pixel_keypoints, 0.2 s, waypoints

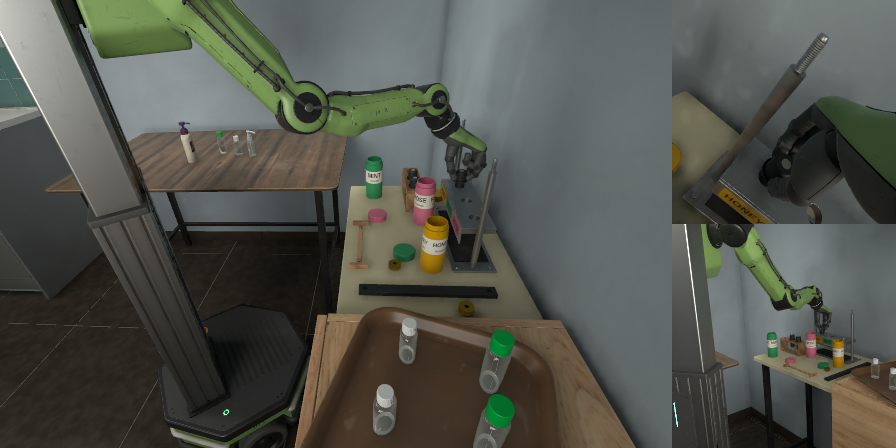R 319 -124 847, 8 83 55, 100 -10 0, 18, tips 15 28 124, 24 62 125, 6 60 124, -10 43 56. Base. Camera 1292, -6 -84 -55

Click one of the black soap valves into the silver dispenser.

R630372517618441515627440515t502520494i498490497m500492498r500500500 B500500500
